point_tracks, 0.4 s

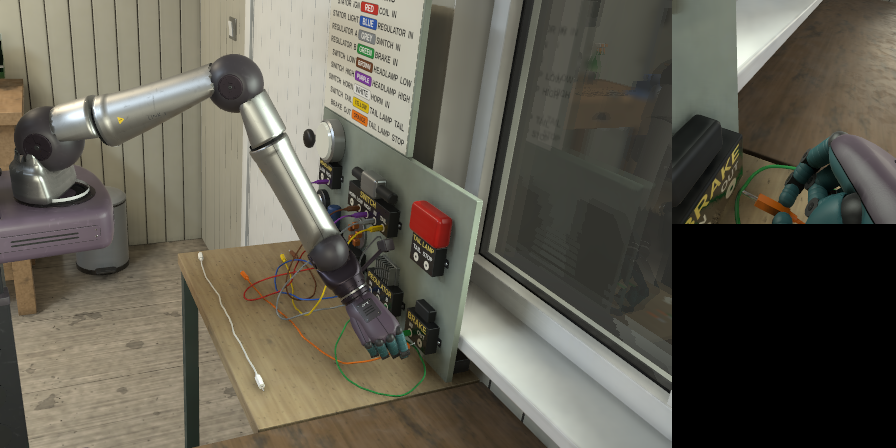R 119 246 1240, 36 77 53, 40 38 -83, 0, tips 17 35 107, 18 55 109, 6 45 62, -10 43 56, -22 42 50. Base. Camera 742, 7 -92 -39
0: (376.8, 308.3, 1.177)
1: (395.1, 349.4, 1.249)
2: (400.2, 355.1, 1.232)
3: (0.017, 0.035, 0.107)
4: (0.018, 0.055, 0.109)
5: (0.006, 0.045, 0.062)
6: (-0.010, 0.043, 0.056)
7: (-0.022, 0.042, 0.050)
base: (0.000, 0.000, 0.000)

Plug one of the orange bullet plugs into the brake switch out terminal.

0: (382.8, 308.0, 1.182)
1: (400.5, 348.8, 1.253)
2: (405.7, 354.5, 1.237)
3: (0.019, 0.044, 0.103)
4: (0.020, 0.045, 0.103)
6: (-0.010, 0.043, 0.055)
7: (-0.021, 0.042, 0.050)
